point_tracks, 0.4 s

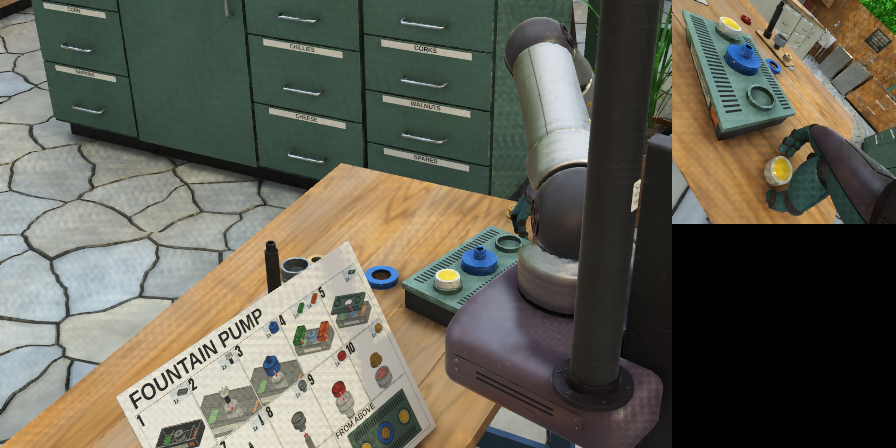R 382 20 1905, 4 87 50, -99 -4 15, 56, tips 15 11 124, 24 82 126, 6 83 125, -10 40 66, -21 39 60. Base. Camera 1017, -4 -86 -50
0: (547.4, 175.5, 1.846)
1: (564.7, 234.6, 1.900)
2: (522.3, 232.8, 1.911)
3: (0.015, 0.011, 0.124)
4: (0.024, 0.082, 0.126)
5: (0.006, 0.083, 0.125)
6: (-0.010, 0.040, 0.066)
7: (-0.021, 0.039, 0.060)
base: (0.000, 0.000, 0.000)

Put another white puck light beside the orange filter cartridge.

0: (547.3, 175.7, 1.846)
1: (561.9, 234.6, 1.900)
2: (524.9, 233.1, 1.911)
3: (0.015, 0.016, 0.124)
4: (0.024, 0.077, 0.125)
5: (0.006, 0.078, 0.125)
